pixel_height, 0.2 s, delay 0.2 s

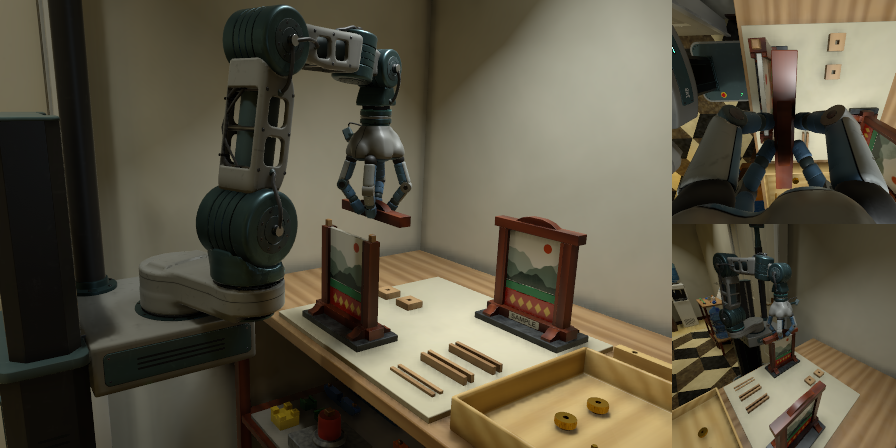R 76 211 1071, 0 100 1, 97 0 -24, 36, tips 0 -27 156, 28 0 156, 0 28 156, -27 0 156. Camera 482, 0 22 97, 100 -1 0

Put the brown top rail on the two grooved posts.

R349210262500497501485t500516492i473500486m500474486r526500486
